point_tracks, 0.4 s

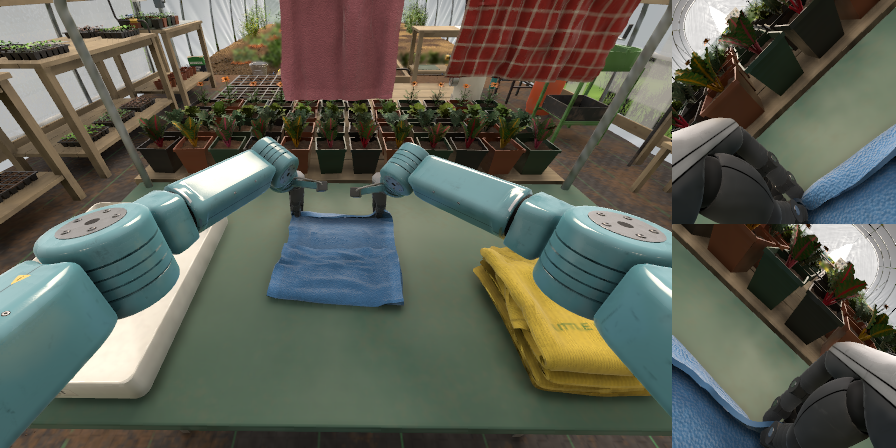R 104 -34 701, -1 69 72, 0 -72 69, 0, tips 15 36 125, 21 50 125, 4 48 124. L -95 -38 712, 0 73 69, 0 69 -73, 0, tips 14 -35 125, 21 -51 126, 3 -50 127. Base. Head 0 40. Camera 451, 0 -77 -64
0: (383.6, 168.7, 0.614)
1: (377.8, 212.1, 0.694)
2: (377.0, 206.5, 0.708)
3: (0.015, 0.036, 0.125)
4: (0.021, 0.050, 0.125)
5: (0.004, 0.048, 0.124)
10: (291.7, 166.3, 0.629)
11: (296.4, 210.5, 0.704)
12: (297.2, 205.3, 0.719)
13: (0.014, -0.035, 0.125)
14: (0.021, -0.051, 0.126)
15: (0.003, -0.050, 0.127)
base: (0.000, 0.000, 0.000)
head: (0.000, 0.699)

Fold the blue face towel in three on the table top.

0: (384.9, 157.7, 0.589)
1: (379.1, 203.8, 0.669)
2: (378.3, 198.1, 0.683)
3: (0.019, 0.072, 0.108)
4: (0.019, 0.027, 0.113)
5: (0.005, 0.041, 0.119)
10: (289.8, 154.9, 0.600)
11: (295.0, 201.7, 0.677)
12: (295.8, 196.3, 0.691)
13: (0.019, -0.072, 0.108)
14: (0.019, -0.030, 0.115)
15: (0.005, -0.037, 0.119)
